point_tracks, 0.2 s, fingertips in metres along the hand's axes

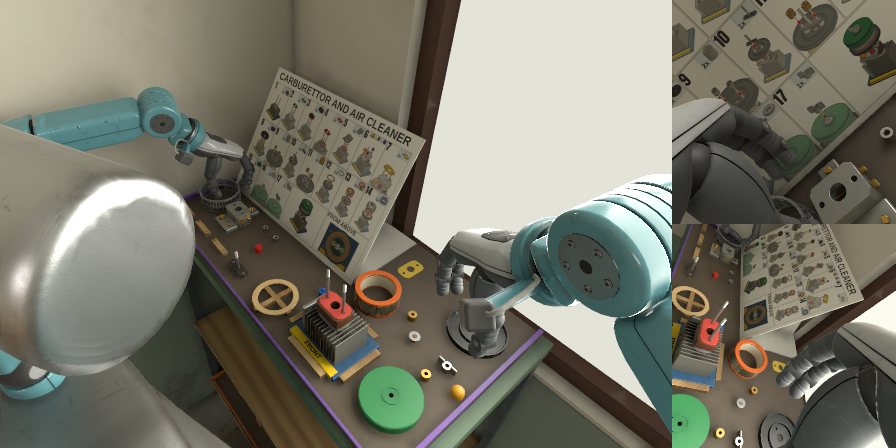R 133 95 448, -4 76 64, -16 -64 75, 64, tips 15 7 125, 21 86 126, 4 86 126. L -227 -79 913, -3 77 64, -78 38 -50, 46, tips 15 -17 125, 24 -78 126, 6 -78 125. Base. Camera 620, 4 -77 -64
0: (492.6, 226.5, 0.371)
1: (477.4, 346.7, 0.417)
2: (446.8, 282.8, 0.480)
3 thumb: (0.015, 0.007, 0.125)
4 index: (0.021, 0.086, 0.126)
5 middle: (0.004, 0.086, 0.126)
10: (222.2, 136.5, 0.837)
11: (215.9, 191.7, 0.897)
12: (243.4, 181.3, 0.930)
13 thumb: (0.015, -0.017, 0.125)
14 index: (0.024, -0.078, 0.126)
15 middle: (0.006, -0.078, 0.125)
base: (0.000, 0.000, 0.000)

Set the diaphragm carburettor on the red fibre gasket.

0: (492.3, 226.5, 0.371)
1: (477.1, 346.6, 0.417)
2: (446.6, 282.8, 0.480)
4 index: (0.021, 0.087, 0.126)
5 middle: (0.004, 0.087, 0.126)
10: (223.8, 139.9, 0.838)
11: (217.3, 194.8, 0.899)
12: (244.6, 184.3, 0.931)
13 thumb: (0.015, -0.016, 0.125)
14 index: (0.024, -0.077, 0.125)
15 middle: (0.007, -0.077, 0.125)
